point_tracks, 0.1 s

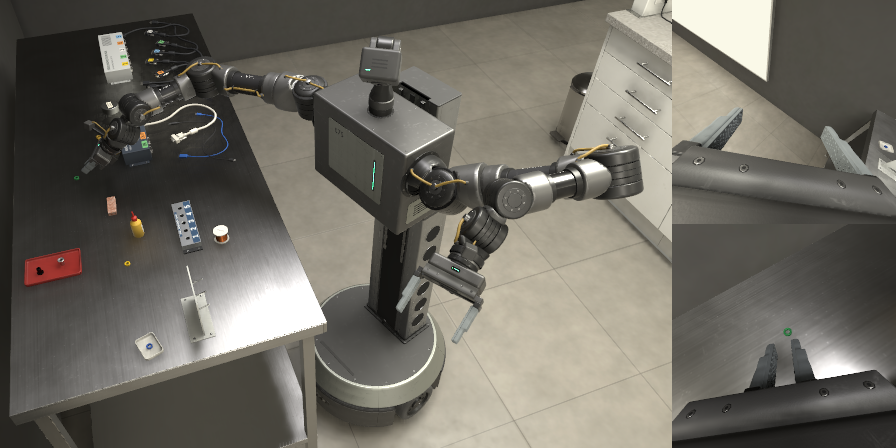R -802 -185 1924, -74 47 48, 1 -71 71, 21. L 175 182 1121, -54 81 -21, -80 -42 44, 110. Base. Camera 1291, 1 -71 -70
0: (107.3, 145.9, 1.866)
1: (84.7, 169.8, 1.909)
2: (88.5, 161.8, 1.938)
10: (459.5, 266.8, 1.146)
11: (398.6, 303.2, 1.150)
12: (458.3, 336.9, 1.093)
base: (0.000, 0.000, 0.000)

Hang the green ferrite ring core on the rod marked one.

0: (106.4, 148.1, 1.873)
1: (83.6, 171.2, 1.917)
2: (87.7, 163.1, 1.946)
10: (459.5, 267.2, 1.146)
11: (398.6, 303.7, 1.150)
12: (458.4, 337.4, 1.092)
